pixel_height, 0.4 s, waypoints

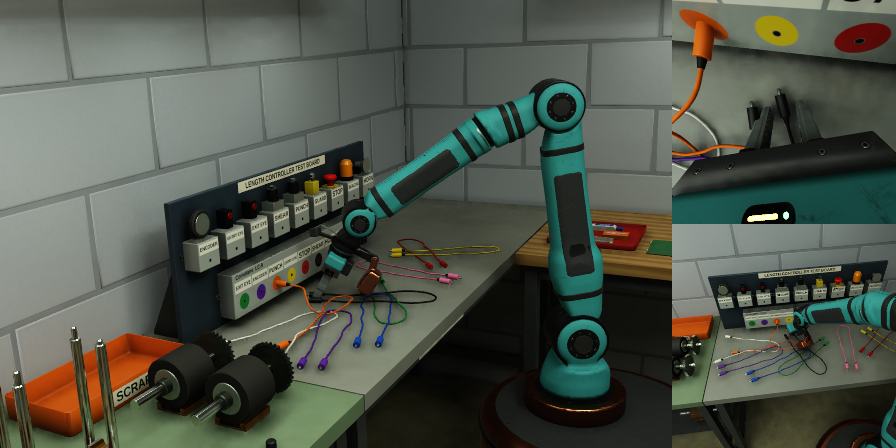R -75 652 1855, -49 87 7, 14 0 99, 32. Camera 668, -1 25 97, 100 5 0

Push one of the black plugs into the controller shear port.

R318290016500500500468
